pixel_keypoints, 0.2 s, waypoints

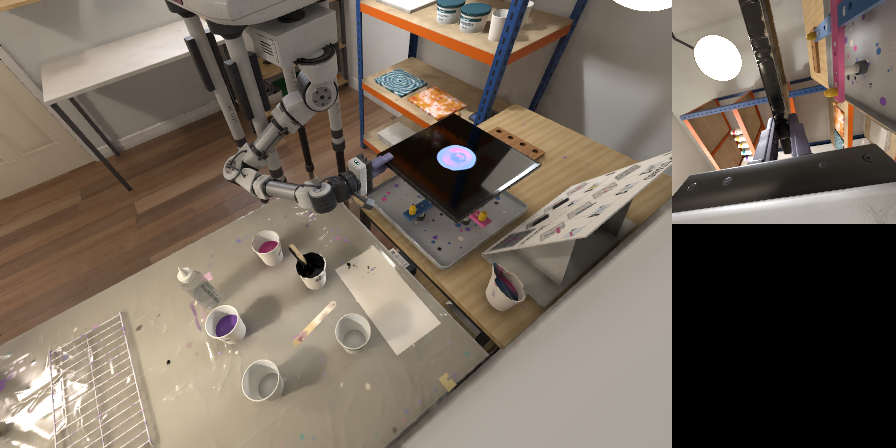R 148 -181 869, 82 -50 27, 11 60 79, 16. Base. Camera 774, -9 -60 -79

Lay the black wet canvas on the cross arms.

R517448528550415534549422520 B500500500
